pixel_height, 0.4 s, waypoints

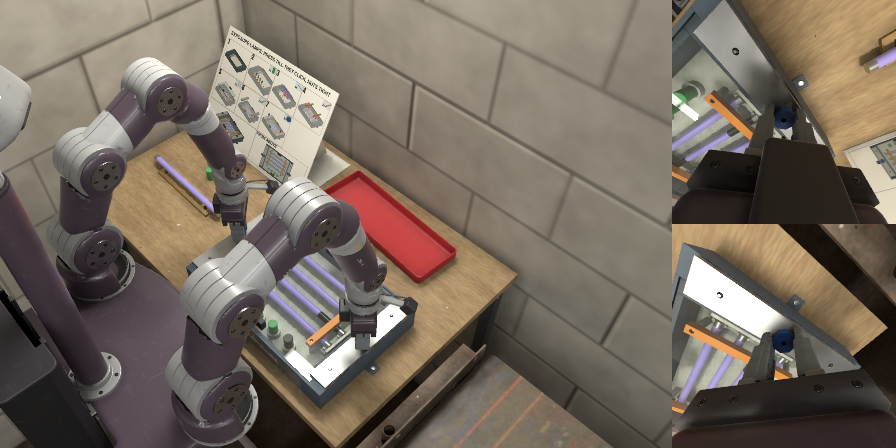R 45 1159 713, 0 100 0, 1 0 -100, 28. L -231 1160 997, 0 100 1, 0 -1 100, 27. Base. Camera 1241, -1 75 66, 100 1 0

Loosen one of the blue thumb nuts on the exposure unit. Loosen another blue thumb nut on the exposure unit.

R361336082500447500511 L239231081500446500512 B500500500
